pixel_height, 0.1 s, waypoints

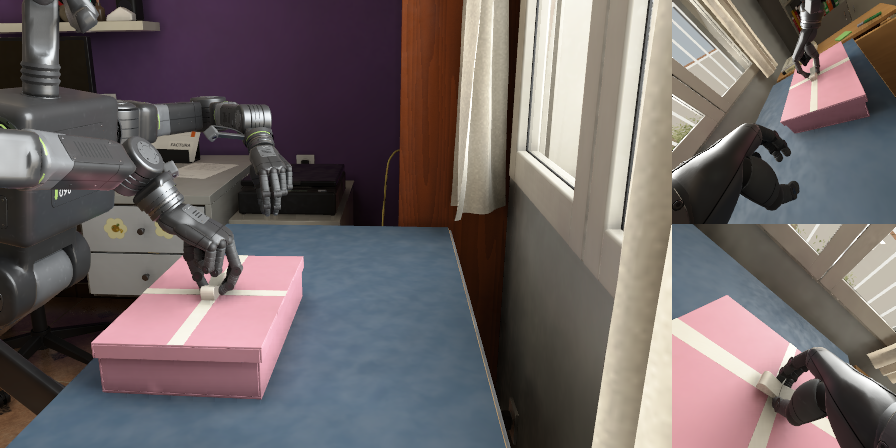R -203 362 917, 1 100 0, 99 -1 -10, 16, tips 15 33 124, 24 64 125, 7 65 125, -10 43 56, -22 42 51. L -150 325 1262, 7 98 -16, -38 18 91, 36, tips 15 -21 124, 24 -72 125, 6 -73 125, -10 -40 66, -22 -39 59. Base. Camera 469, 0 28 96, 100 1 0

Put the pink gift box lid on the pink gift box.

R212286104500500500486t504530487i497485495m499485494r500500500l500500500 L266207144500499500499t501499500i500500500m500500500r500499499l500500500 B500500500
